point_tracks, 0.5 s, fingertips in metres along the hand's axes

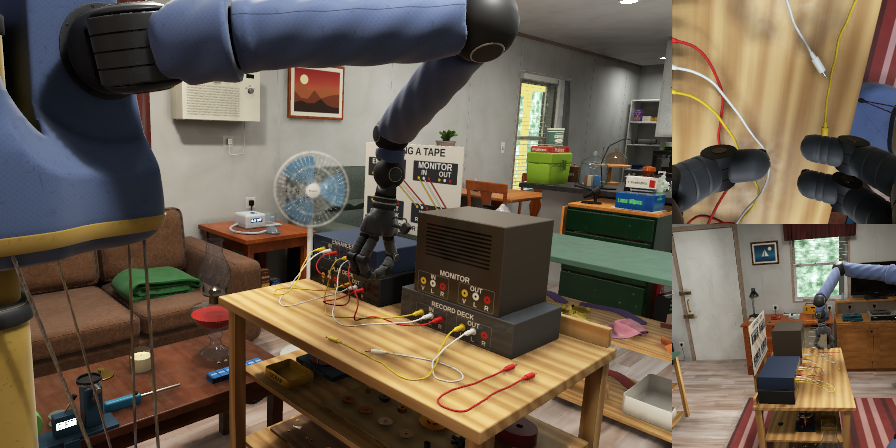R 91 134 1314, -15 98 13, -70 -1 -72, 22, tips 0 -23 158, 15 22 160, -15 22 160. Base. Camera 1319, 3 -98 -18
0: (378.8, 229.7, 1.298)
1: (376.6, 276.0, 1.329)
2: (365.8, 277.0, 1.299)
3 thumb: (0.000, -0.023, 0.158)
4 index: (0.015, 0.022, 0.160)
5 middle: (-0.015, 0.022, 0.160)
base: (0.000, 0.000, 0.000)

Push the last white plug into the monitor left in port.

0: (381.1, 252.8, 1.226)
1: (379.6, 299.5, 1.265)
2: (376.6, 304.7, 1.225)
4 index: (0.015, 0.023, 0.159)
5 middle: (-0.015, 0.021, 0.160)
